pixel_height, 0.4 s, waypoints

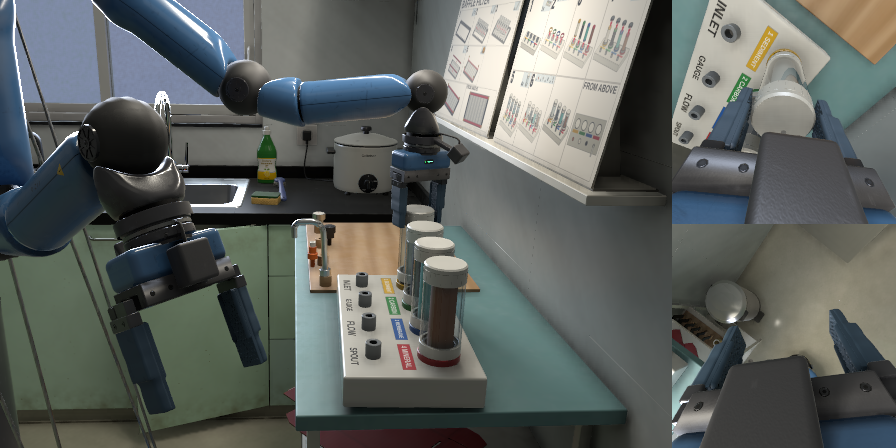R -107 284 481, 36 88 -30, -64 0 -77, 94. L 154 301 1062, 0 100 0, 90 0 43, 66. Base. Camera 486, 1 28 96, 100 -2 0

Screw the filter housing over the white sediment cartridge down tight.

R207373202 L416217185500422499483 B500500500
